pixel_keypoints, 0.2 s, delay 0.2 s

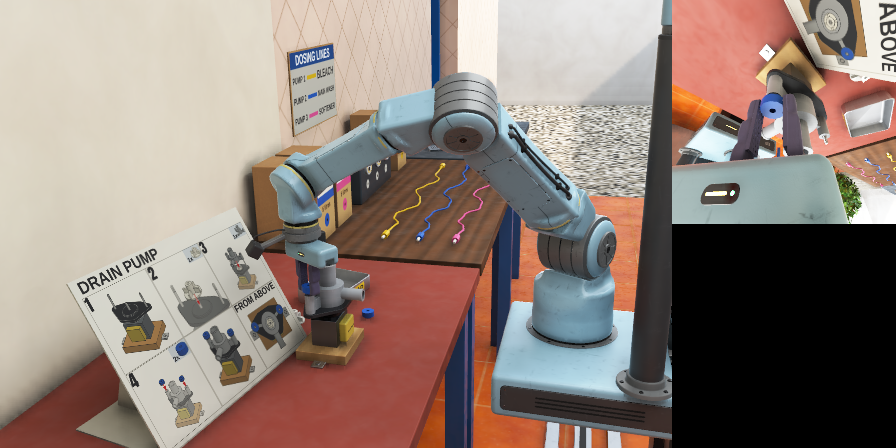R -57 109 1275, 5 95 30, -64 -20 74, 23. Base. Camera 643, -5 -95 -30

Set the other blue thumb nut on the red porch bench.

R461495491470589505459590479 B500500500
